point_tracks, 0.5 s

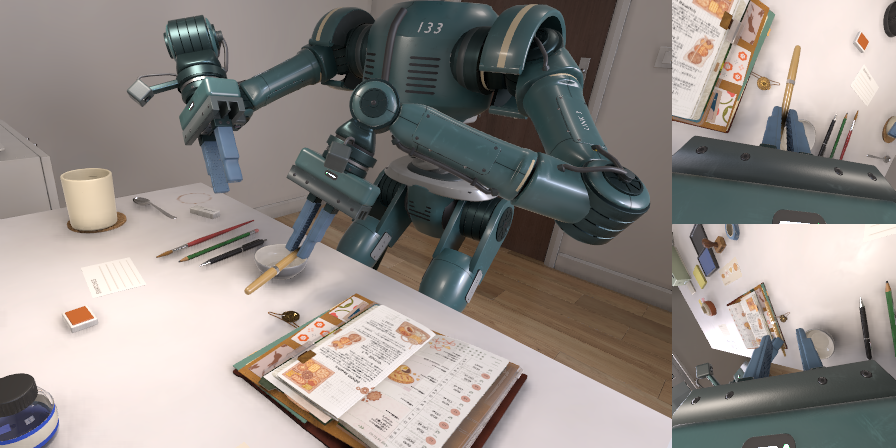R -149 -61 584, 27 96 -13, -58 27 77, 34. L -49 30 584, -48 86 17, -81 -51 30, 9. Camera 341, 6 -92 -39
0: (205.4, 97.2, 0.599)
1: (233.4, 170.8, 0.563)
2: (217.9, 184.6, 0.604)
10: (341.6, 167.1, 0.563)
11: (290.9, 239.4, 0.588)
12: (307.7, 250.6, 0.579)

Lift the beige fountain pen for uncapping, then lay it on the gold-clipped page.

0: (216.7, 126.5, 0.576)
1: (246.9, 205.4, 0.541)
2: (230.1, 217.1, 0.582)
10: (353.0, 150.7, 0.555)
11: (292.6, 211.5, 0.597)
12: (307.7, 224.5, 0.595)
